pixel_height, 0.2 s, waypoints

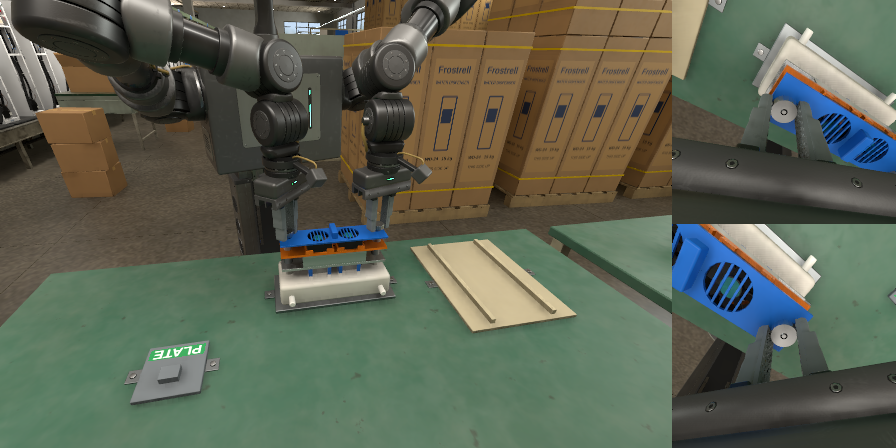R -92 311 533, 0 100 0, -46 0 -89, 25. L 94 312 571, 0 100 0, -86 0 -51, 25. Base. Camera 472, 1 48 88, 100 -2 0

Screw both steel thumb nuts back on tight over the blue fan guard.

R286230160500500500510 L377222160500500500510 B500500500
